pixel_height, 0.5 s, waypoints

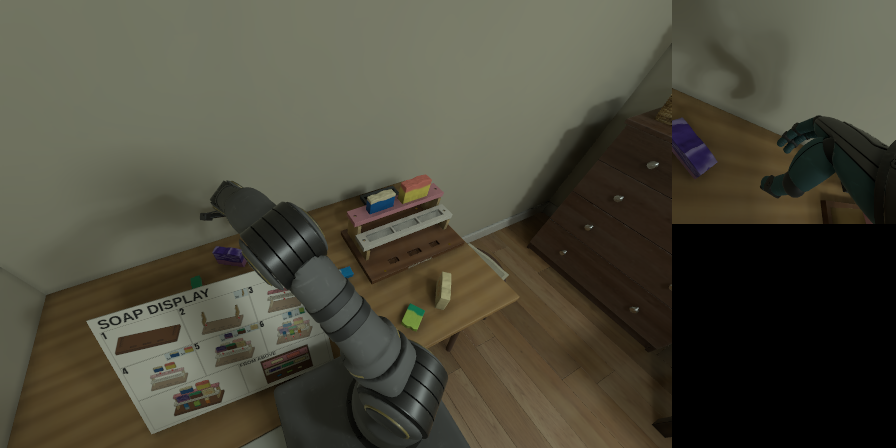R -240 604 536, -1 100 -7, 2 7 100, 43, tips 12 12 104, 20 67 105, 6 67 105. Base. Camera 735, 0 74 67, 100 0 0

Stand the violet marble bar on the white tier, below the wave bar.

R224242080505517515501t500500500i500500500m500500500 B500500500
